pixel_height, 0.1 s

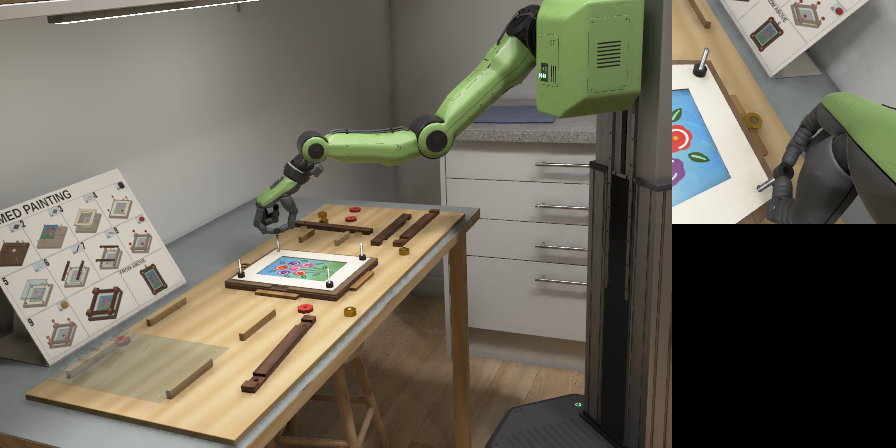R -182 574 1772, 0 100 0, -99 0 -15, 4, tips 17 33 107, 19 59 108, 7 44 67, -10 41 59. Base. Camera 648, -2 30 95, 100 7 0

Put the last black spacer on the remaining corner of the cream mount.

R275236067500500500497t500501499i500497499m500500500r500500500 B500500500
